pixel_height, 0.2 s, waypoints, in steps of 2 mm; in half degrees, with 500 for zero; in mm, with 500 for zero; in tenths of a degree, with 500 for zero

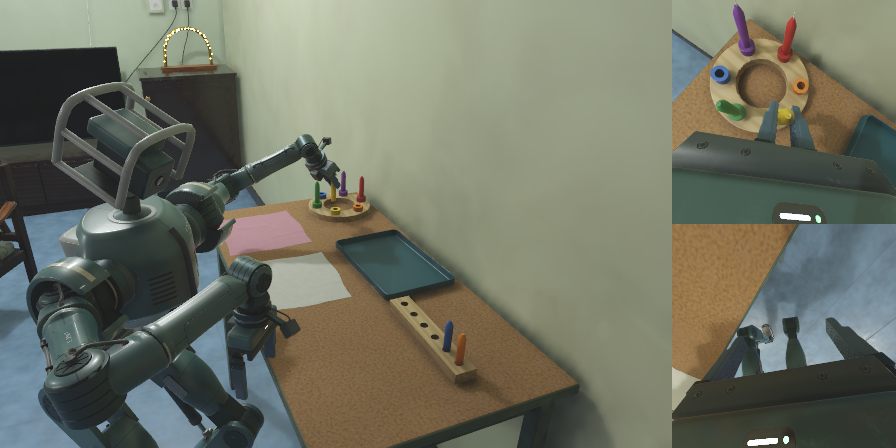R -142 685 782, 0 100 0, -32 0 -95, 110. L 2 674 1732, 43 79 44, 71 0 -70, 17. Base. Camera 1613, 0 43 90, 100 -1 0

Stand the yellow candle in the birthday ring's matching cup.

R256370464 L336189457500500500494 B500500500
